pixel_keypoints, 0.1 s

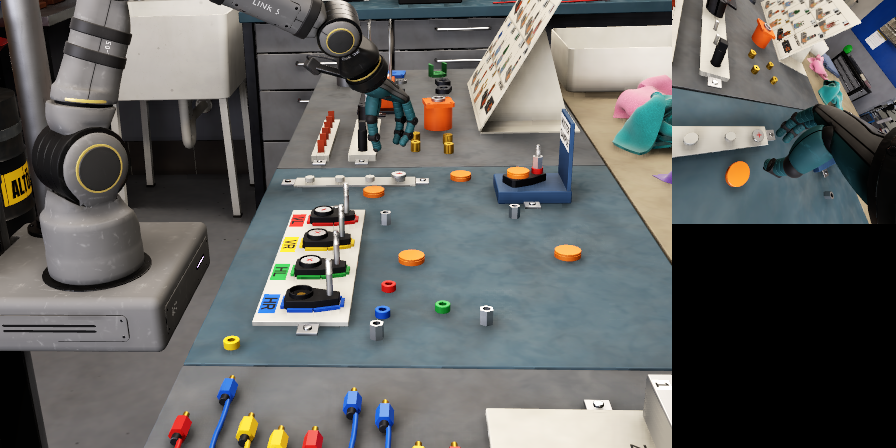R 83 -131 1380, 3 93 36, 78 -24 57, 35, tips 12 16 105, 20 62 105, 5 63 105. Base. Camera 469, -4 -93 -37

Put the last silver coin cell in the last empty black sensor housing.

R559275529545390530575379527t500500500i500499500m500501500 B500500500
